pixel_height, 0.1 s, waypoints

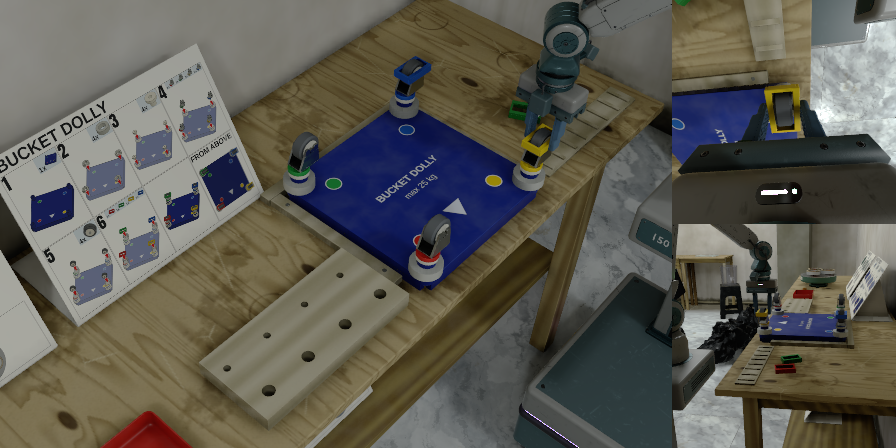R 375 1071 1246, 0 100 -1, 73 0 -68, 40. Base. Camera 1200, 1 72 69, 100 -1 0

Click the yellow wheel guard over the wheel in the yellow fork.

R541136128500500500515 B499500500
